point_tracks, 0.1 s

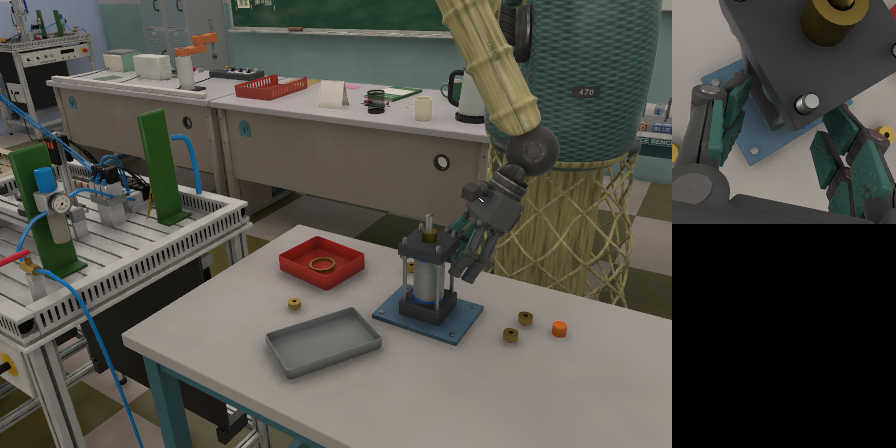R 216 67 1012, -50 82 28, -19 -41 89, 63. Base. Camera 607, -5 -90 -43
0: (493.4, 204.5, 0.979)
1: (464.4, 271.3, 0.975)
2: (446.7, 249.5, 1.049)
base: (0.000, 0.000, 0.000)

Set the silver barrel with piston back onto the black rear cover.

0: (500.8, 186.7, 0.967)
1: (471.5, 254.3, 0.963)
2: (453.1, 233.4, 1.037)
